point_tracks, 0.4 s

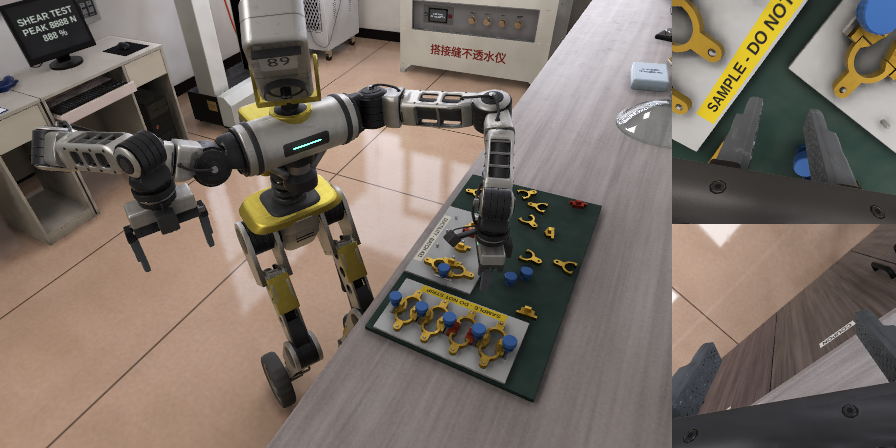R -293 51 904, 8 77 63, 87 -36 34, 110. L 332 121 1095, 8 77 63, 12 -64 76, 35. Base. Camera 881, -8 -77 -63
0: (157.2, 198.2, 0.828)
1: (142.1, 264.0, 0.882)
2: (210.7, 237.3, 0.926)
10: (489.7, 236.8, 1.019)
11: (481.7, 268.2, 1.116)
12: (484.3, 285.9, 1.074)
base: (0.000, 0.000, 0.000)

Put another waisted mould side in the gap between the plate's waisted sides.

10: (523.4, 250.9, 0.988)
11: (503.6, 284.5, 1.082)
12: (525.4, 298.2, 1.047)
